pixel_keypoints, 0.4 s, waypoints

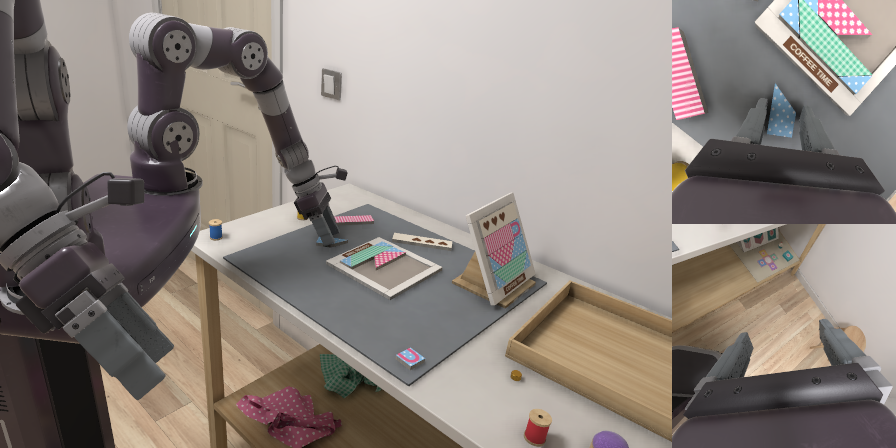R -172 126 489, 62 77 15, 23 1 -97, 94. L -14 27 1316, 40 86 30, -22 41 -88, 47. Base. Camera 1432, 5 -90 -44

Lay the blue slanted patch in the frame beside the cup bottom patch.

R224555500 L474453501490524501497507501 B500500500
